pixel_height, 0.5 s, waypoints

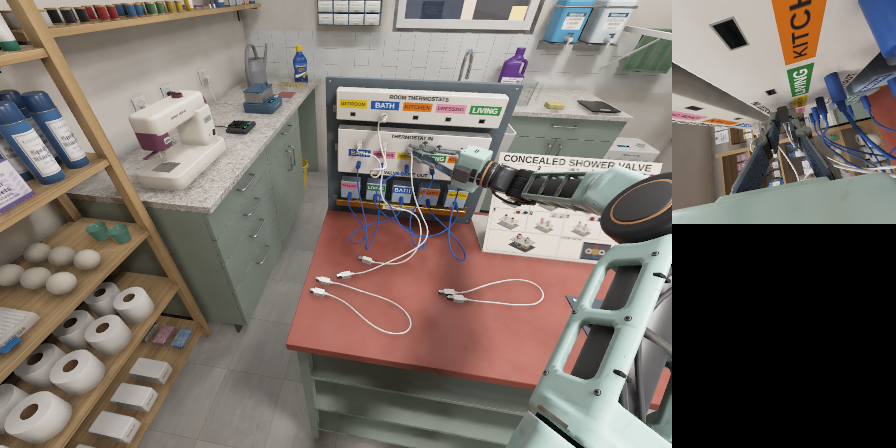R 224 349 733, -74 0 67, 0 100 0, 16. Base. Camera 636, 0 64 77, 100 0 0

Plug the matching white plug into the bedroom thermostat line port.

R421152287500499499515 B499500500
